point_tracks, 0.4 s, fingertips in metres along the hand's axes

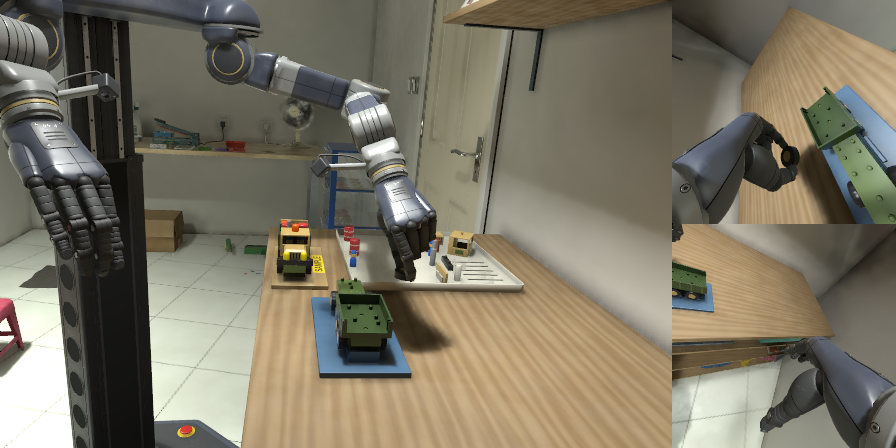R -280 25 545, -6 96 27, 80 21 -57, 96, tips 15 -12 123, 21 106 124, 4 106 125, -13 107 122, -28 104 102. L 108 69 772, 20 93 31, -19 -27 94, 17, tips 15 -25 124, 15 -68 125, 6 -45 63, -10 -42 56, -22 -42 51. Base. Camera 387, 6 -96 -27
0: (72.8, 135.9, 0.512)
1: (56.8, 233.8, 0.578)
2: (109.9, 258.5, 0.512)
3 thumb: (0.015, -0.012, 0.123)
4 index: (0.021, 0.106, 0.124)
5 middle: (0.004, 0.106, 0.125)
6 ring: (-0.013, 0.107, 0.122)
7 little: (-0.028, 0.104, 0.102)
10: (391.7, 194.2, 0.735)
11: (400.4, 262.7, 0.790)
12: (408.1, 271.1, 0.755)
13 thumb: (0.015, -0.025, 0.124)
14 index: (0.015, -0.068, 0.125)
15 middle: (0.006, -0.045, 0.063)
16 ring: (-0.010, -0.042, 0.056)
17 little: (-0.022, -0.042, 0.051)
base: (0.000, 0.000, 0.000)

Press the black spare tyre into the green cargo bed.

0: (72.2, 136.1, 0.512)
1: (56.5, 234.1, 0.577)
2: (109.5, 258.7, 0.511)
10: (342.6, 207.6, 0.677)
11: (357.9, 283.2, 0.722)
12: (360.1, 289.1, 0.701)
13 thumb: (0.016, -0.035, 0.122)
14 index: (0.016, -0.058, 0.123)
15 middle: (0.006, -0.045, 0.062)
16 ring: (-0.011, -0.042, 0.056)
17 little: (-0.021, -0.042, 0.051)
